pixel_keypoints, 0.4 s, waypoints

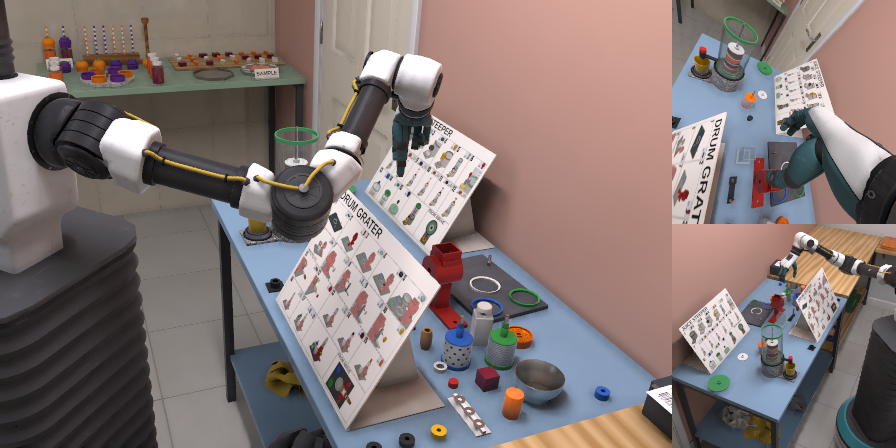R 130 -125 1329, -4 89 45, 7 -45 89, 68, tips 15 6 124, 24 88 125, 6 88 125, -10 40 66, -21 39 59. Base. Camera 822, 4 -89 -45

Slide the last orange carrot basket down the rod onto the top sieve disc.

R568320500563417502563396498t500500500i500500500m500500500r499500500l499500500 B455436548
